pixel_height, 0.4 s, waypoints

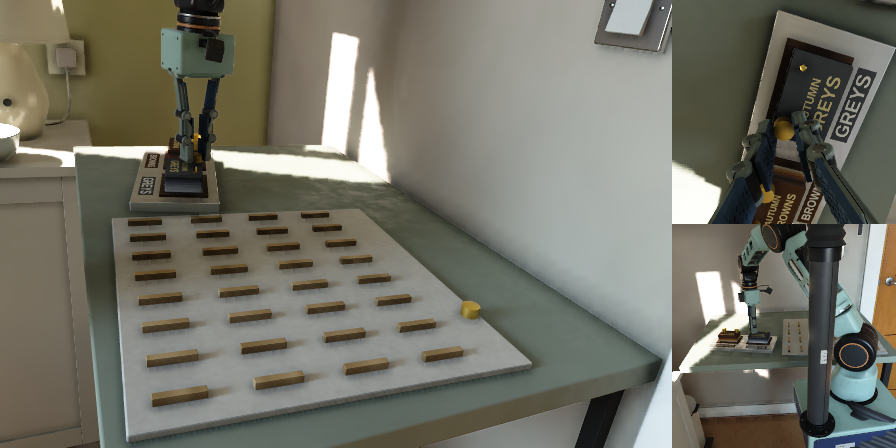R -205 246 890, -1 100 1, -71 0 -70, 19. Base. Camera 319, 4 37 93, 99 -11 0

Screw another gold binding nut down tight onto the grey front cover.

R195148072499560501510
